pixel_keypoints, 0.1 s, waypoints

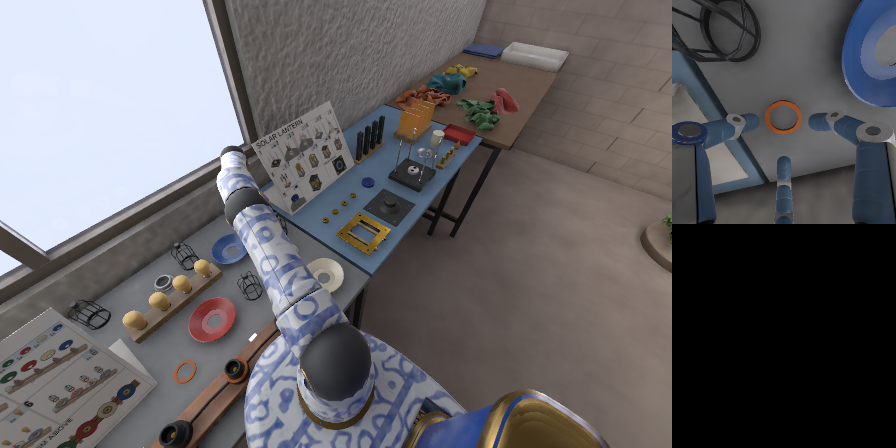R -313 -40 1008, 0 64 77, -100 3 -3, 61, tips 0 -39 140, 33 19 140, -33 19 140. Base. Camera 1602, 0 -65 -76

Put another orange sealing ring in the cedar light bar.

R409454516427487515409488515t500500500i499500500m501500500 B500500500
